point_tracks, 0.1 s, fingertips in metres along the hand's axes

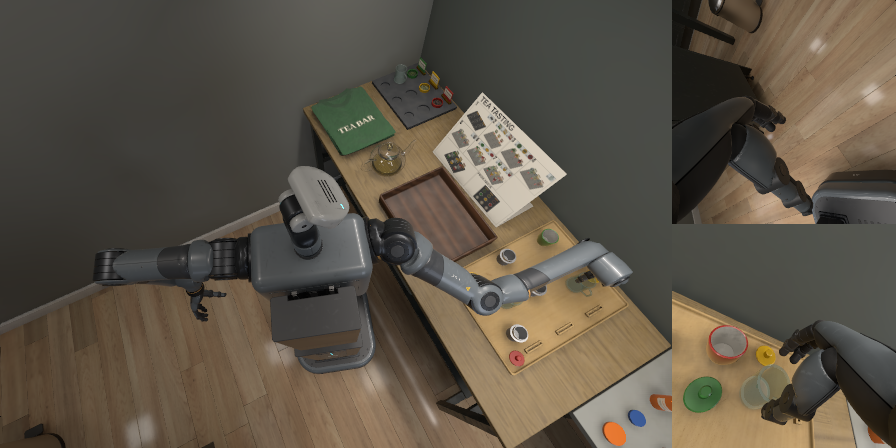R 849 177 1034, 3 43 90, 99 -17 5, 69, tips 17 4 124, 27 90 125, 6 89 125, -13 40 67. L -515 336 1318, 55 42 72, 72 -68 -16, 96, tips 17 13 122, 29 -106 123, 6 -107 125, -18 -107 121. Base. Camera 2000, -4 -41 -91
0: (620.5, 265.4, 0.926)
1: (578.9, 279.0, 1.032)
2: (604.4, 274.3, 1.036)
3 thumb: (0.017, 0.004, 0.124)
4 index: (0.027, 0.090, 0.125)
5 middle: (0.006, 0.089, 0.125)
6 ring: (-0.013, 0.040, 0.067)
10: (187.4, 295.8, 1.231)
11: (221.9, 294.0, 1.309)
12: (203.8, 311.5, 1.327)
13 thumb: (0.017, 0.013, 0.122)
14 index: (0.029, -0.106, 0.123)
15 middle: (0.006, -0.107, 0.125)
16 ring: (-0.018, -0.107, 0.121)
base: (0.000, 0.000, 0.000)

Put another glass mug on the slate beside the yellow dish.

0: (615.8, 267.2, 0.941)
1: (575.2, 280.4, 1.047)
2: (600.4, 275.8, 1.052)
4 index: (0.028, 0.090, 0.125)
6 ring: (-0.013, 0.040, 0.066)
10: (187.4, 295.8, 1.231)
11: (221.9, 294.0, 1.309)
12: (203.8, 311.6, 1.327)
